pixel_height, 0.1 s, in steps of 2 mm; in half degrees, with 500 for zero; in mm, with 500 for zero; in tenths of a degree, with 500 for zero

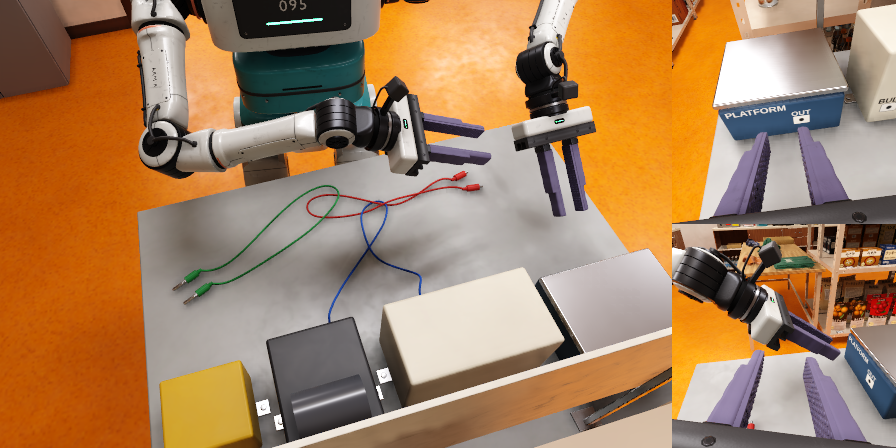R 222 627 581, 93 35 13, 8 16 -98, 44. L 393 723 516, 22 60 -77, -96 0 -27, 32. Base. Camera 1650, -3 83 56, 100 3 0

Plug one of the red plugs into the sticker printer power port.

R468144499490487510500 L569206464500500500500 B500500500
